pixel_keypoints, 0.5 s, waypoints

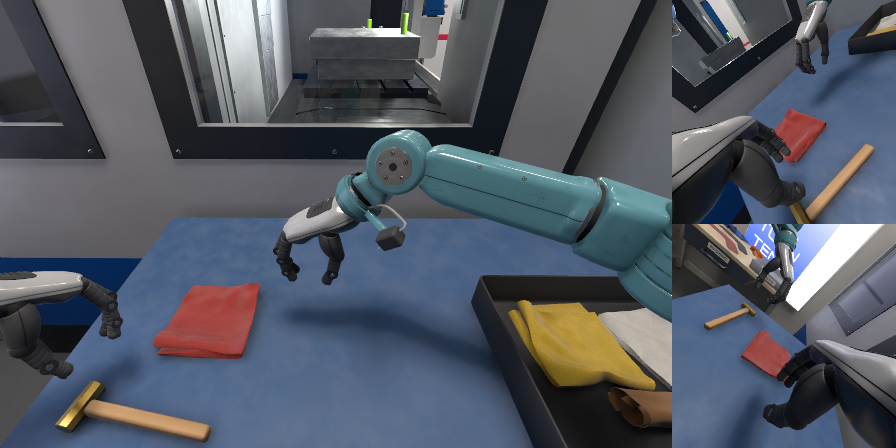R -40 77 481, -5 81 58, -98 -15 13, 38, tips 15 20 124, 21 73 126, 4 74 125. L -306 151 385, 17 86 47, -36 50 -78, 42, tips 15 -18 124, 21 -75 126, 4 -75 125. Base. Head 0 36. Camera 471, 0 -81 -58

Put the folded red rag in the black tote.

R397530622423612612393611595t500500500i500500500m500500500 L182642537224779532268704544t500500500i500500500m500500500 B500500500
